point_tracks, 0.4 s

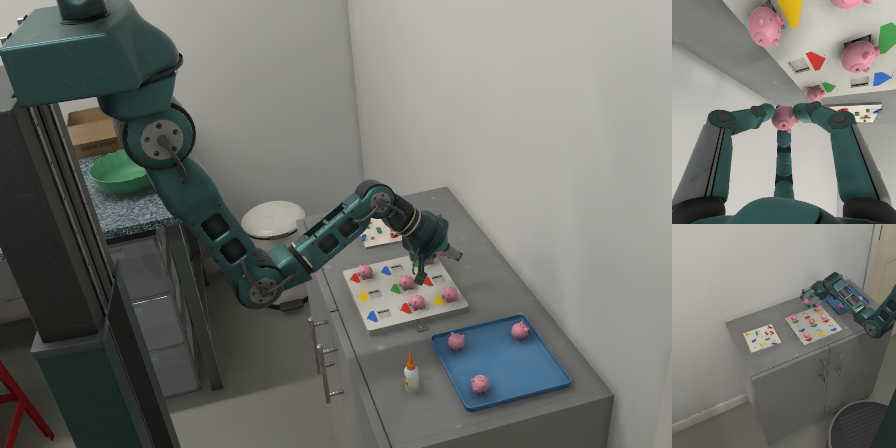R 219 51 1450, 41 28 86, -74 -45 50, 26, tips 0 -22 152, 18 10 153, -18 11 152. Base. Camera 943, -11 -84 -53
0: (422.3, 231.7, 1.346)
1: (448.8, 252.6, 1.439)
2: (431.0, 242.3, 1.462)
3: (0.000, -0.022, 0.152)
4: (0.018, 0.010, 0.153)
5: (-0.018, 0.011, 0.152)
base: (0.000, 0.000, 0.000)

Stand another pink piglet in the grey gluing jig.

0: (431.6, 221.1, 1.400)
1: (444.0, 261.6, 1.476)
2: (429.7, 260.3, 1.487)
3: (0.000, -0.014, 0.149)
4: (0.007, 0.004, 0.147)
5: (-0.007, 0.004, 0.147)
